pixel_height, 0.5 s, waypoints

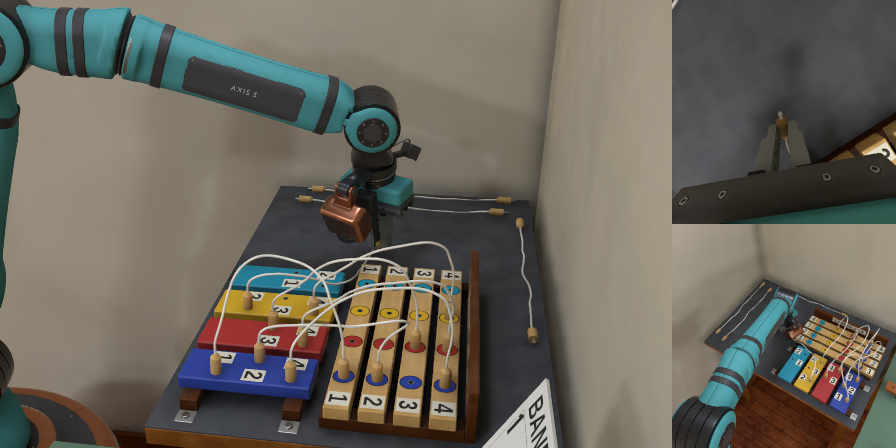R 73 601 1191, 9 99 14, 84 0 -55, 12. Base. Camera 642, 0 43 90, 100 0 0

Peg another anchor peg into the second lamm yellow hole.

R381218084491496505488 B500500500
